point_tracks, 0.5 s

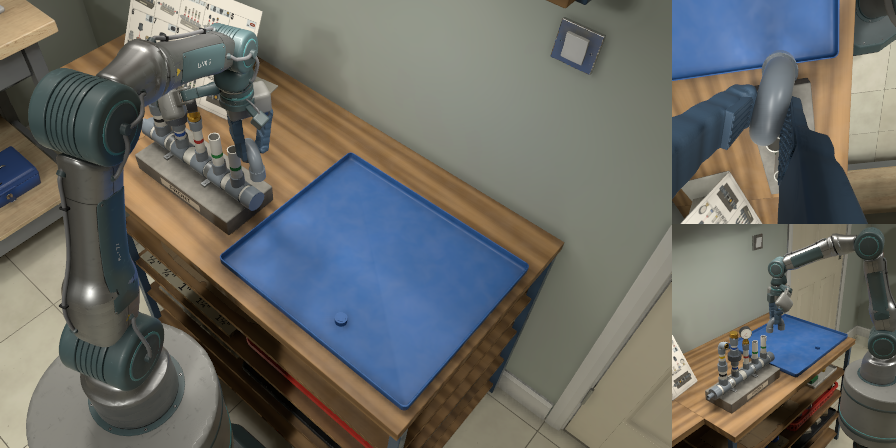R -184 -148 1336, -1 63 77, -92 31 -26, 25. Base. Camera 1209, 1 -63 -78
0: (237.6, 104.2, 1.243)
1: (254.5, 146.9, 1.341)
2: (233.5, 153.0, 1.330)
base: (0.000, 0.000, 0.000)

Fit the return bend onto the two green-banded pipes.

0: (209.5, 67.6, 1.250)
1: (221.4, 113.3, 1.348)
2: (213.6, 117.9, 1.339)
